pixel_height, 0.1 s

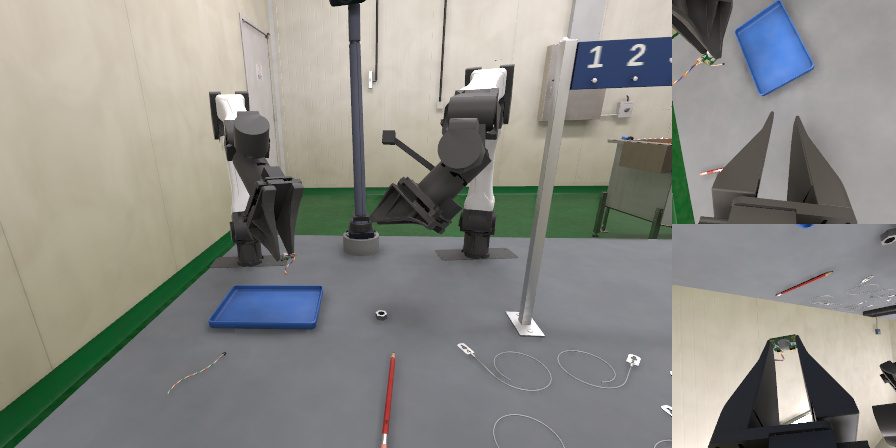R -97 220 531, 46 57 -68, 78 10 62, 24. L 70 181 591, -67 74 8, 55 42 72, 21. Camera 369, -1 31 95, 100 3 0

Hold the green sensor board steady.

R281246157490488499490 L370219188506499505501
